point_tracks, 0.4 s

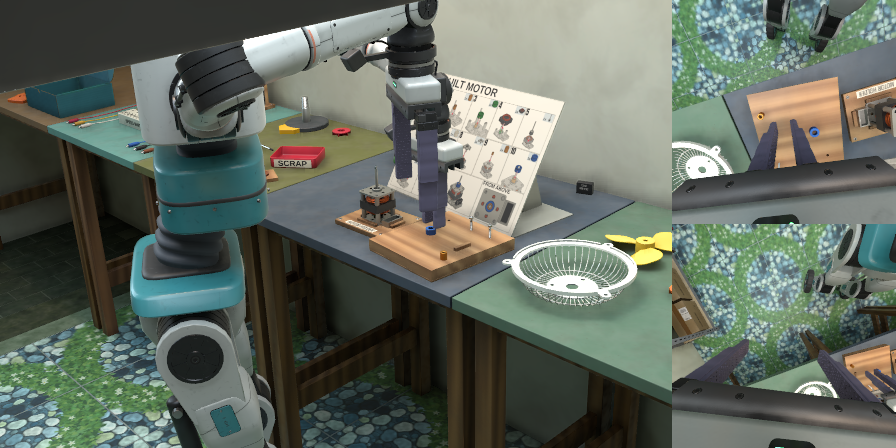R 115 -56 1266, 7 92 39, -17 -38 91, 128. L 193 -10 1725, 6 92 40, -53 -31 79, 24. Base. Camera 771, -6 -92 -39
0: (411.7, 103.8, 1.219)
1: (428.0, 202.6, 1.199)
2: (402.0, 168.1, 1.333)
10: (432.0, 160.2, 1.678)
11: (426.1, 214.4, 1.743)
12: (439.7, 221.2, 1.708)
base: (0.000, 0.000, 0.000)

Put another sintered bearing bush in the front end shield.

0: (411.8, 103.9, 1.219)
1: (428.0, 202.7, 1.199)
2: (402.0, 168.1, 1.333)
10: (440.6, 178.8, 1.643)
11: (434.7, 233.5, 1.707)
12: (448.9, 240.6, 1.672)
